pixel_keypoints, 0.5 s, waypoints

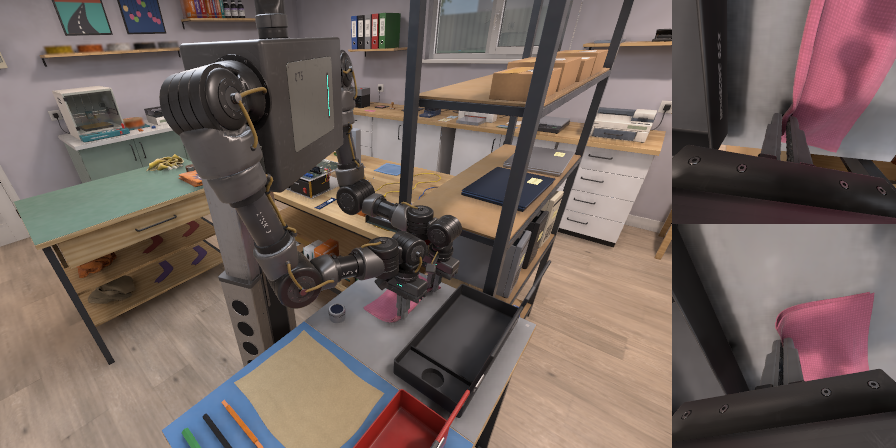R 188 252 928, 2 92 40, -71 -27 65, 2. L 302 193 1023, 1 84 55, -71 -38 59, 8. Base. Camera 706, -4 -87 -49

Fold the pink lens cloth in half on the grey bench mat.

R568577499571637492559627506 L601546500590585504602596495 B500500500
